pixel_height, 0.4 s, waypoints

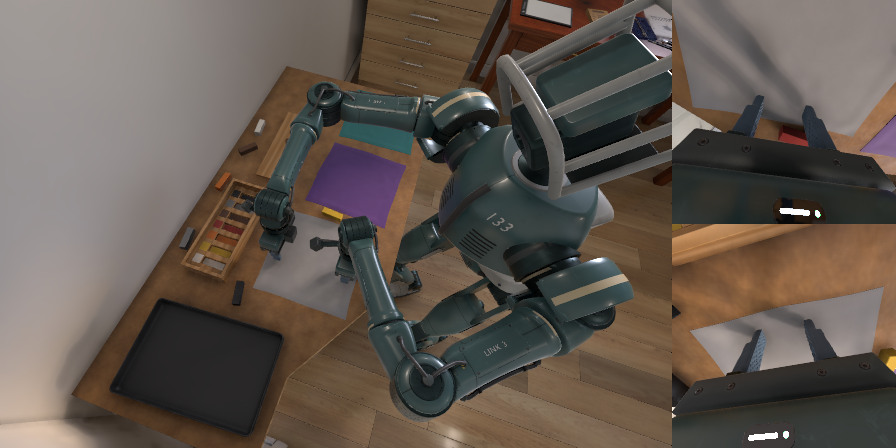R -111 792 361, 0 100 0, 31 0 95, 55. L 69 790 298, 0 100 -1, 31 0 95, 55. Base. Camera 808, 4 88 48, 100 -5 0

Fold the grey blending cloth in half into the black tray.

R281246009 L347268013 B500500500
